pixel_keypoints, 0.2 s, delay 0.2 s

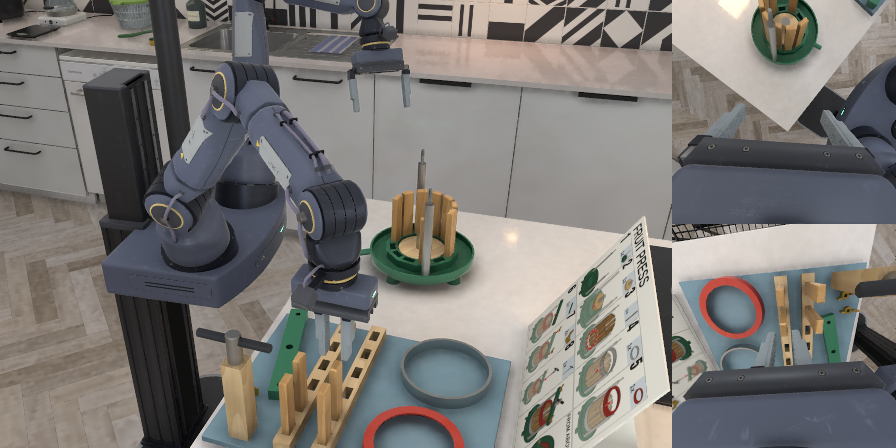R -1 177 963, 1 87 49, -94 -16 30, 22. L 105 -273 1536, 11 99 11, -97 13 -22, 110. Base. Camera 789, -1 -87 -49

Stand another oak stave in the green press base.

R498603515 L539241500 B500500500
